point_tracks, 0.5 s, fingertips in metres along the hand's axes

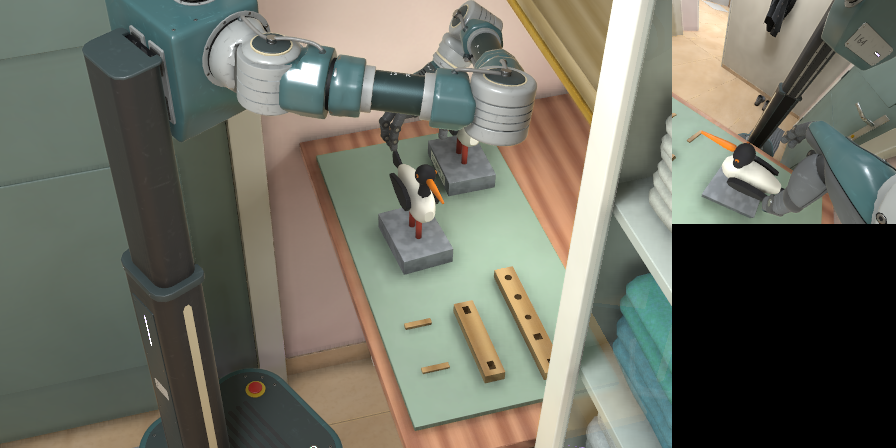R 146 -156 1912, 1 80 60, -96 18 -23, 82, tips 15 -1 124, 24 95 126, 6 95 126, -10 40 66, -21 39 60. Base. Camera 2290, -3 -71 -70
0: (419.1, 77.3, 1.840)
1: (442.8, 131.7, 1.924)
2: (389.8, 140.8, 1.900)
3 thumb: (0.015, -0.001, 0.124)
4 index: (0.024, 0.095, 0.126)
5 middle: (0.006, 0.095, 0.126)
6 ring: (-0.010, 0.040, 0.066)
7 little: (-0.021, 0.039, 0.060)
base: (0.000, 0.000, 0.000)

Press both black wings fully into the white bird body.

done
